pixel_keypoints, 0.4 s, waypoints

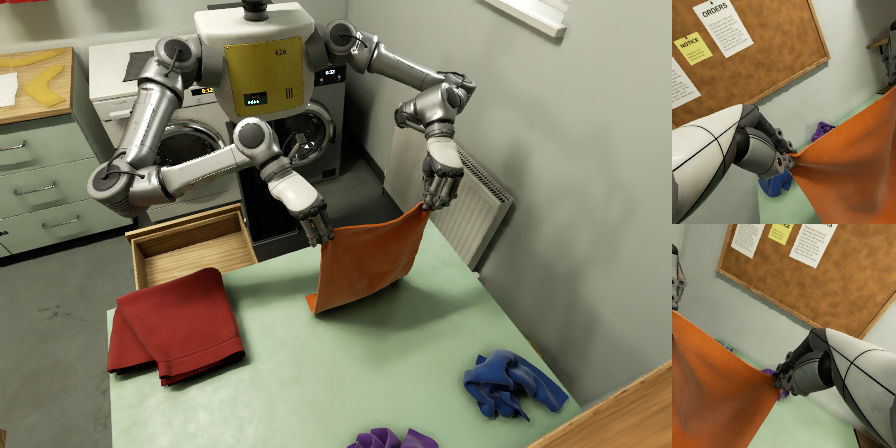R -26 23 758, 30 77 57, 52 37 -77, 0, tips 18 50 134, 26 57 137, 6 53 136, -11 51 132. L 213 -45 833, -14 89 43, -22 -45 86, 0, tips 17 -43 134, 27 -55 136, 7 -53 136, -11 -51 132. Base. Camera 1748, 5 -66 -75

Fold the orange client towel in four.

R475486495490548502497557496t506542475i493473487m499485492r500500500 L614429495597500498601506499t506458476i491526486m497513492r500500500 B500500500
